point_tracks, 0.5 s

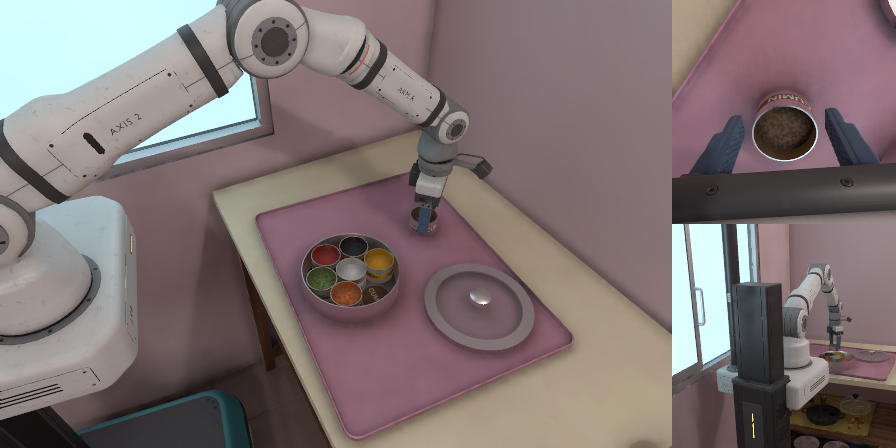R 190 -18 947, 1 74 68, -36 64 -68, 71. Base. Camera 680, -2 -73 -68
0: (434.2, 167.2, 0.866)
1: (431.0, 201.1, 0.978)
2: (421.4, 228.4, 0.916)
base: (0.000, 0.000, 0.000)

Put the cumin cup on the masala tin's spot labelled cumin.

0: (434.8, 163.8, 0.860)
1: (430.4, 201.3, 0.965)
2: (423.0, 222.2, 0.917)
